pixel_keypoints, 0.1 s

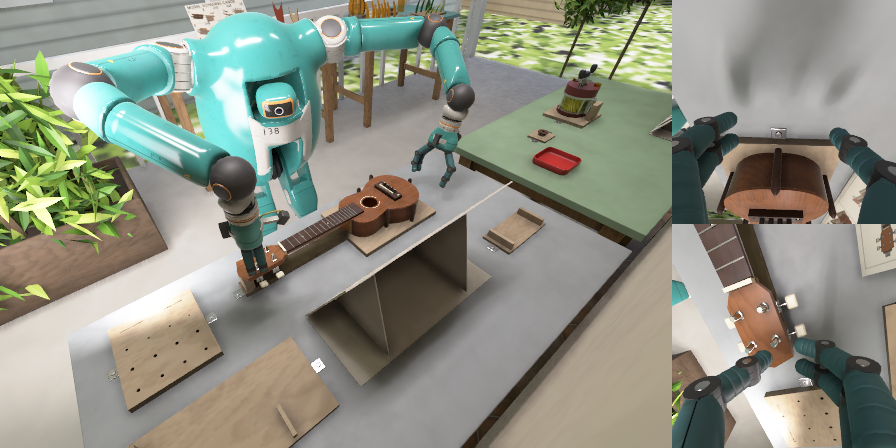R -176 76 702, -5 63 77, 36 73 -58, 21, tips 0 -20 145, 12 18 146, -12 18 147. L 294 -155 1018, -21 81 54, 58 55 -60, 89, tips 0 54 145, 12 -53 147, -12 -53 147. Base. Camera 646, -3 -73 -68

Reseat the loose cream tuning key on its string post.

R415510493422544501420573494t500500500i500500500m500500500 L607370500604436503580414497t500500500i500500500m500500500 B500500500
